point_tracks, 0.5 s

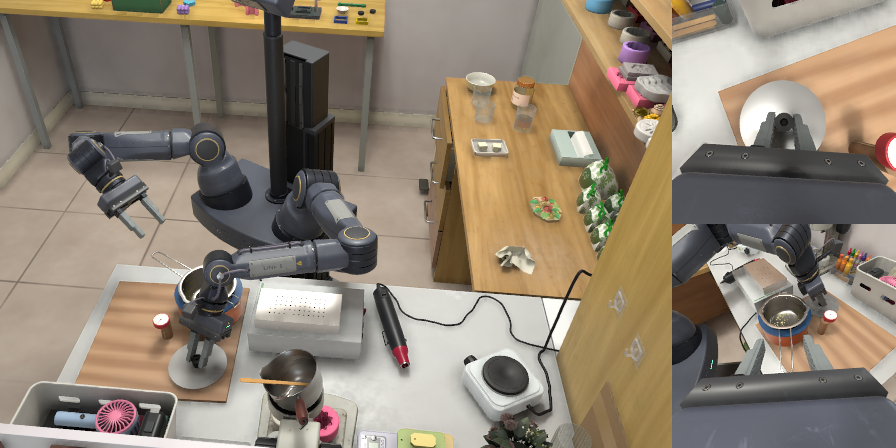R -451 4 1460, 68 74 3, -55 53 -64, 55. L -315 306 1367, -27 94 22, -87 -33 35, 24. Base. Camera 1165, 3 -76 -65
0: (115.3, 188.2, 1.457)
1: (160.7, 216.6, 1.484)
2: (137.5, 233.0, 1.435)
10: (207.8, 310.0, 1.340)
11: (188.5, 353.8, 1.375)
12: (204.0, 361.9, 1.359)
base: (0.000, 0.000, 0.000)

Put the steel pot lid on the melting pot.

0: (115.3, 188.2, 1.457)
1: (160.6, 216.6, 1.484)
2: (137.4, 233.0, 1.435)
10: (207.3, 307.4, 1.335)
11: (189.3, 352.1, 1.368)
12: (202.1, 358.7, 1.355)
